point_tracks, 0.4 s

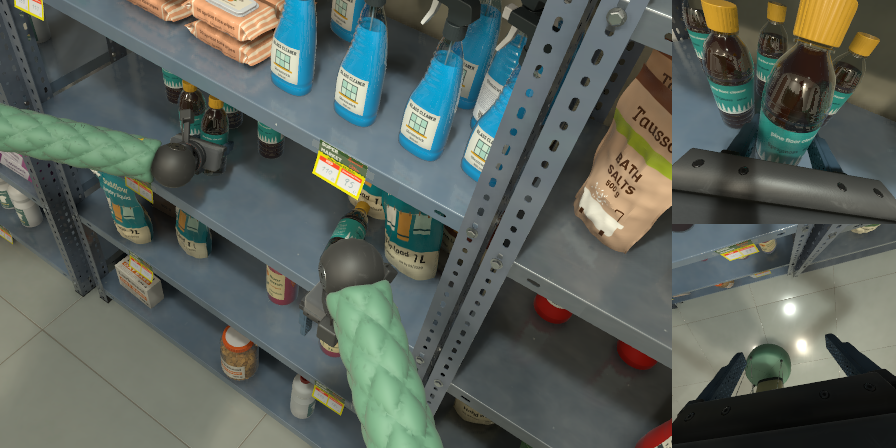R 1 197 986, -10 65 76, 82 48 -31, 110. L -276 -188 1416, 22 -34 91, 95 30 -12, 59. Camera 1073, 9 -65 -76
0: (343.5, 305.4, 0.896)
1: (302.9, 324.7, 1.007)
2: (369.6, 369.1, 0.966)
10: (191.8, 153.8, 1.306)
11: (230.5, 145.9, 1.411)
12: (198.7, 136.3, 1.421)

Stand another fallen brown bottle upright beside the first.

0: (343.7, 305.4, 0.896)
1: (303.0, 324.7, 1.007)
2: (369.7, 369.1, 0.967)
10: (185.3, 165.9, 1.341)
11: (222.5, 147.2, 1.435)
12: (194.7, 139.4, 1.444)
